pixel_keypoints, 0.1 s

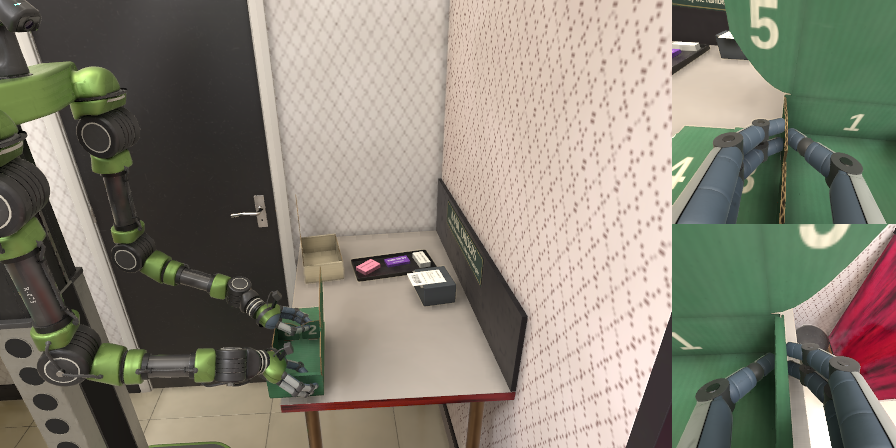R -65 424 1170, 83 52 21, 1 36 -93, 6, tips 0 -15 144, 12 8 145, -12 6 146. L -91 309 1360, 94 29 16, 1 45 -89, 0, tips 0 9 144, 12 -6 146, -12 -5 145. Base. Camera 1797, -6 -89 -45

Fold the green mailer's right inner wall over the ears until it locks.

R435709501474736498474742504t500504498i500497499m500492497 L432634500469653500469646500t500478488i500522487m500518491 B500500500
